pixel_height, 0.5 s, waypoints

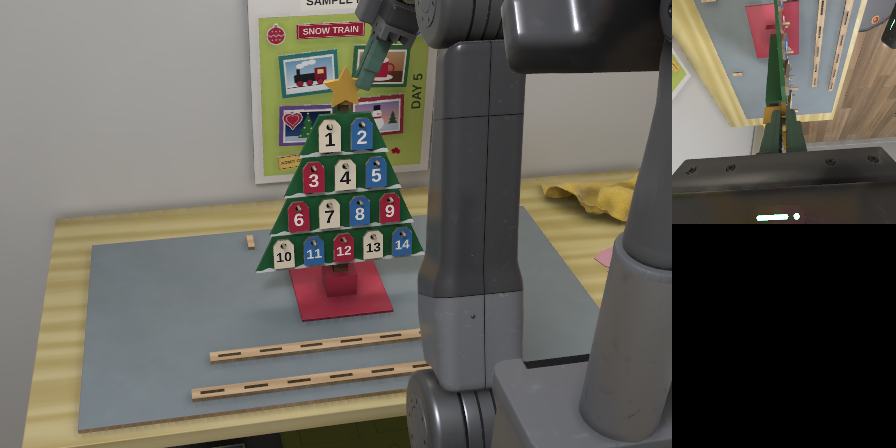R 46 458 1118, -36 93 -7, 19 0 -98, 5. Base. Camera 838, 1 53 85, 100 -1 0

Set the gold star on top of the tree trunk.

R362085367500500500495
